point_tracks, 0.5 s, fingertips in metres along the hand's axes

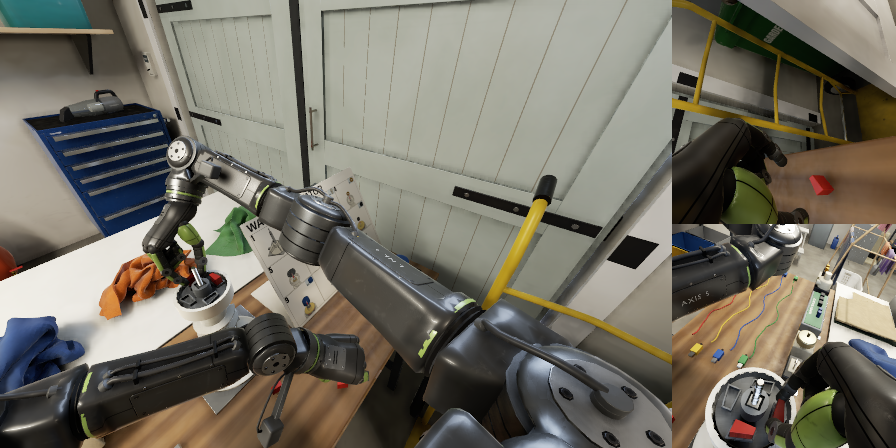R -273 96 485, 28 89 37, -63 46 -63, 9, tips 15 30 124, 15 61 125, 7 45 63, -10 42 56, -22 42 51. L 15 296 515, 4 54 84, -99 -7 9, 30, tips 15 -16 124, 15 -78 126, 7 -44 74, -9 -40 66, -22 -39 59. Base. Head -37 35. Camera 1402, 0 -81 -58
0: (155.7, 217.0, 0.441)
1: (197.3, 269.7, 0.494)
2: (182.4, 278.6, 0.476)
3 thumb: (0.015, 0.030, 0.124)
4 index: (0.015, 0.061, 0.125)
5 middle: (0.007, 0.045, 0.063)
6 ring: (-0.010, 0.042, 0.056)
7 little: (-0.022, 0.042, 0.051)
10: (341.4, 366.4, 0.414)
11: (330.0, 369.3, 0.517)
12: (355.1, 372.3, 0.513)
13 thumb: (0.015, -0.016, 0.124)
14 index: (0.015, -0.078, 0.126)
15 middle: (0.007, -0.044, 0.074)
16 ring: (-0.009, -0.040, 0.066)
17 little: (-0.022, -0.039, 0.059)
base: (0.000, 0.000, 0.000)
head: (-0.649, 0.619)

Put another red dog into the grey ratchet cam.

0: (155.7, 219.2, 0.442)
1: (195.0, 272.8, 0.493)
2: (184.6, 279.0, 0.480)
3 thumb: (0.016, 0.043, 0.120)
4 index: (0.017, 0.048, 0.121)
6 ring: (-0.011, 0.042, 0.056)
7 little: (-0.021, 0.041, 0.051)
14 index: (0.015, -0.079, 0.126)
17 little: (-0.021, -0.039, 0.059)
